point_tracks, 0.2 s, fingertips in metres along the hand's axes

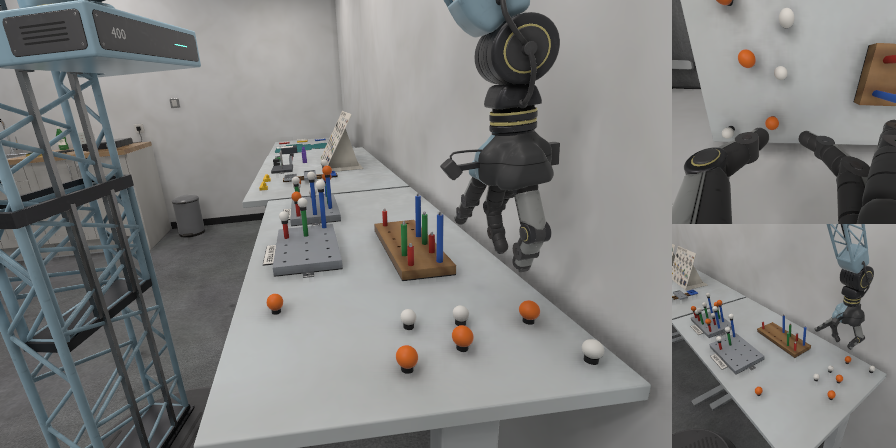R 268 36 590, 14 93 33, -7 -33 94, 39, tips 0 -32 176, 30 124 157, 0 30 178, -30 125 157. Camera 364, -8 -94 -32
0: (511.1, 169.7, 0.550)
1: (520.0, 254.2, 0.562)
2: (500.6, 239.3, 0.618)
3 thumb: (0.000, -0.032, 0.176)
4 index: (0.030, 0.124, 0.157)
5 middle: (0.000, 0.030, 0.178)
6 ring: (-0.030, 0.125, 0.157)

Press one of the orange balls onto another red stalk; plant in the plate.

0: (530.1, 192.9, 0.541)
1: (539.8, 278.2, 0.553)
2: (518.3, 261.1, 0.609)
3 thumb: (0.000, -0.033, 0.176)
5 middle: (0.000, 0.031, 0.178)
